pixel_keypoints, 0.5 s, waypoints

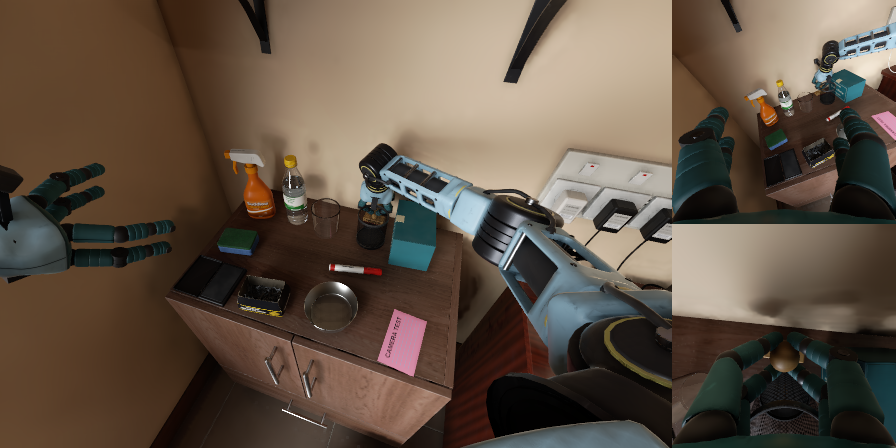R 114 -52 848, 9 36 93, 98 16 -16, 3, tips 19 -8 130, 19 11 130, -19 10 130, -19 -9 130. L -274 -19 387, 43 -34 84, 80 57 -18, 112, tips 19 66 131, 19 -66 131, -19 -66 131, -19 66 131. Camera 1393, 0 -69 -72

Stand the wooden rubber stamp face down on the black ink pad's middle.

R543397394538436408543437410t500503499i500497498m500495498r500505498 L165532500326520500258436500
